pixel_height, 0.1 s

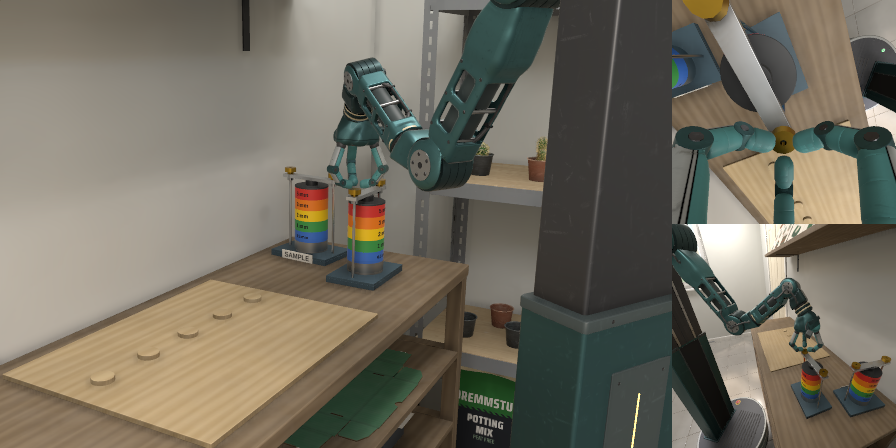R 45 293 1451, 0 100 -1, 14 -1 -99, 20, tips 0 -18 136, 16 9 136, -16 9 136. Base. Camera 509, 0 25 97, 100 -2 0

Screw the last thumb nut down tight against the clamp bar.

R354190209500480500501t500500500i500500500m500500501 B500500500
